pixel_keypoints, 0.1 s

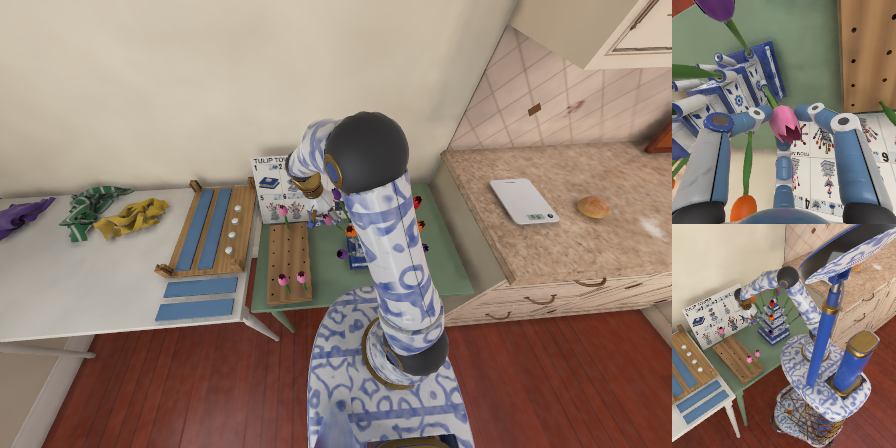R -24 -17 762, 26 51 82, -75 -43 50, 29, tips 0 -23 146, 19 11 146, -20 11 146. Base. Camera 866, 0 -57 -82

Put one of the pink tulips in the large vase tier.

R482464518497498521490492511t500507497i491494496m509493496 B500500500
